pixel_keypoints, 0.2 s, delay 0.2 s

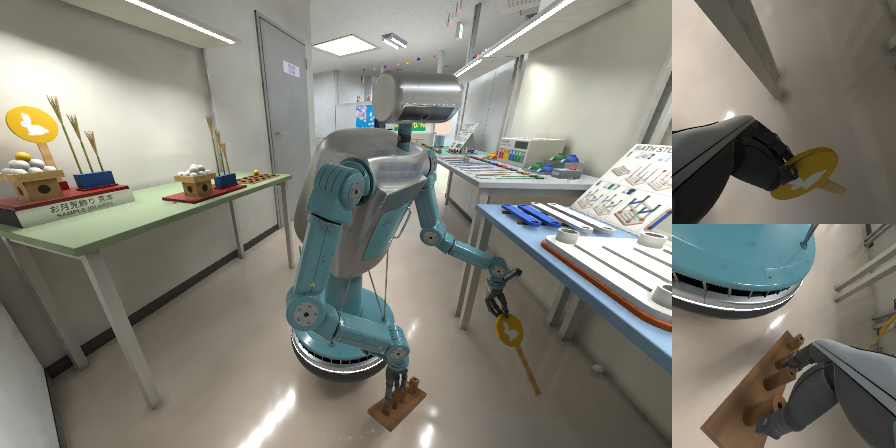R 178 531 756, -15 99 -5, 56 13 82, 78, tips 15 4 125, 21 97 127, 5 96 126. L 703 382 1021, 34 90 -27, 22 -36 -91, 4, tips 16 -38 124, 22 -57 126, 4 -58 125. Base. Camera 1036, -1 -93 -37

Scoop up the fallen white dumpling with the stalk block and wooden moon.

R561695499551762508560744492t500515500i499495501m501489499 L637600559661629573659630559t503480492i498515494m500507496 B500500500
